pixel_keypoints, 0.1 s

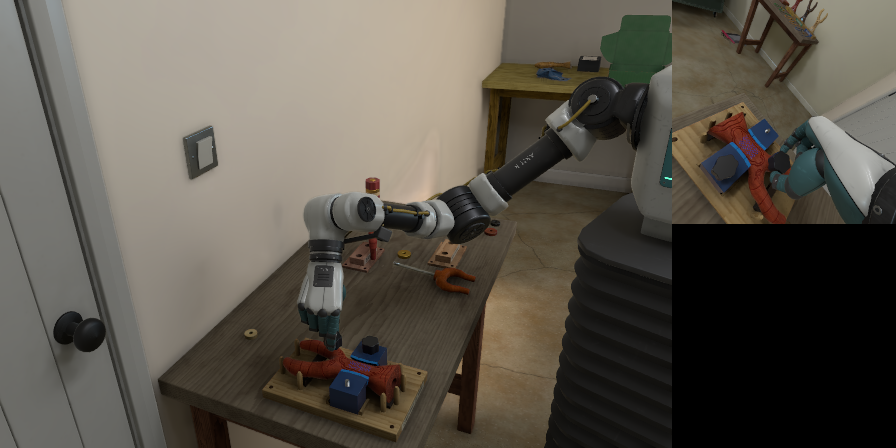R -5 205 1026, 4 89 45, -13 45 -89, 19, tips 15 22 124, 15 66 125, 6 45 63, -10 43 56, -22 42 51. Base. Camera 755, -4 -90 -44

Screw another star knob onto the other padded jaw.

R499597473501675468502688480t500508499i501492498m500500500r500499501l500500500 B500500500
